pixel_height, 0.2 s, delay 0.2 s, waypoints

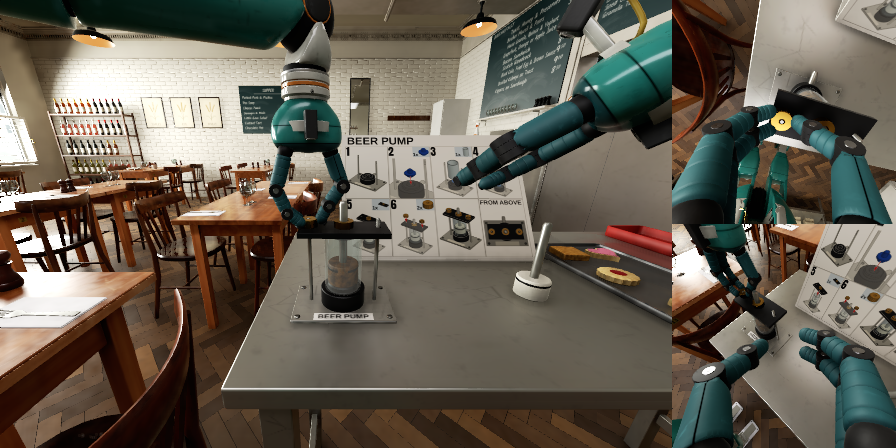R 156 25 269, -54 60 59, 74 0 68, 34, tips 0 -26 146, 12 24 147, -12 25 147. L -37 91 339, 0 100 0, 97 0 23, 15, tips 0 16 145, 12 -16 146, -12 -16 146. Base. Head 0 17. Camera 235, 0 29 96, 100 0 0

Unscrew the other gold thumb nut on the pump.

R480172210t500500500i500500500m500500500 L309214144499440500486t500488495i500506498m500509497 B500500500
